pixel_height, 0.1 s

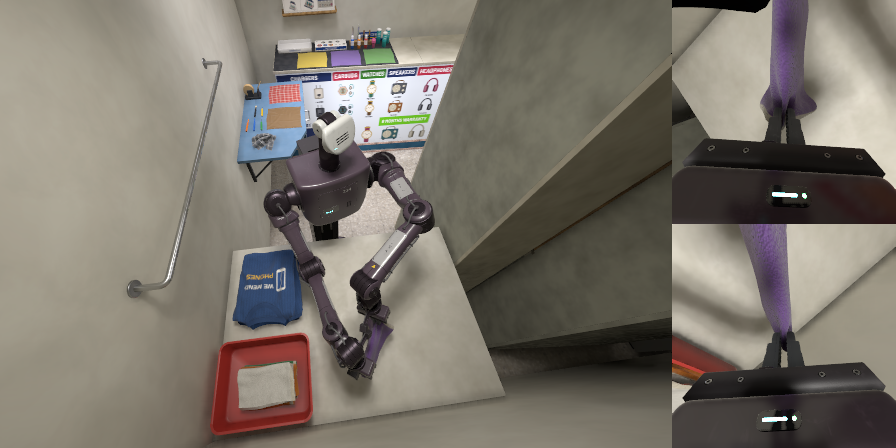R 78 1017 6, 24 94 -23, 86 -31 -40, 8. L 143 1016 174, 24 95 -22, -86 31 40, 6. Base. Camera 1212, -1 85 52, 100 2 0

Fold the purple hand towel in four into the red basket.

R364371213497510493498 L382323212497511493498 B500500500
